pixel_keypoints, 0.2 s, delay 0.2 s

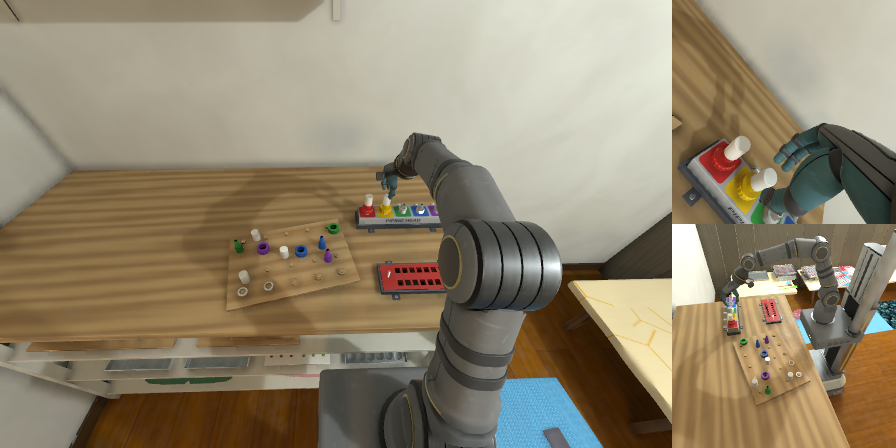R 150 -95 713, 0 69 73, -10 -72 68, 29, tips 12 18 104, 20 60 105, 5 60 105. Base. Camera 583, 0 -70 -72

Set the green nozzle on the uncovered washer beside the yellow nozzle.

R510412482513476480505457487t500500500i500501500m500501500 B500500500
